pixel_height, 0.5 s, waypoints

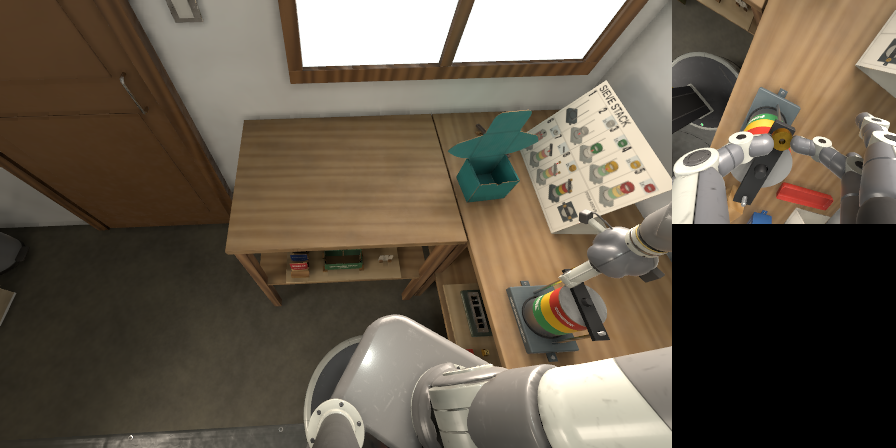R 577 668 236, 7 100 4, 88 -8 46, 20, tips 0 -25 158, 30 100 174, 0 18 161, -30 101 173. Base. Camera 874, 0 88 48, 100 0 0

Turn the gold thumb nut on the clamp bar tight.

R578272205500613500485t500508496i500496502m500483490r500495502 B500500500
